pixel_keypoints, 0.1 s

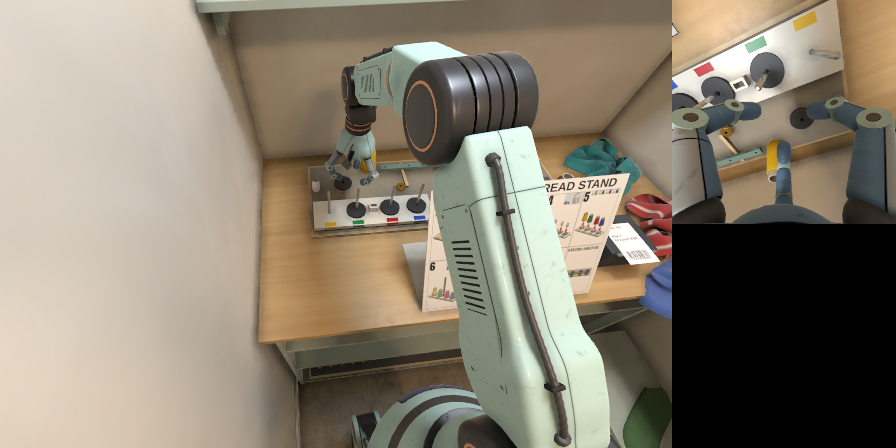R 45 -130 811, -3 60 80, -69 -59 41, 56, tips 0 -36 137, 31 18 137, -31 18 137. Base. Camera 707, 0 -58 -81

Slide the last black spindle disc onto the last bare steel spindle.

R515377560519438556505416554t500500500i500500500m500500500 B500500500
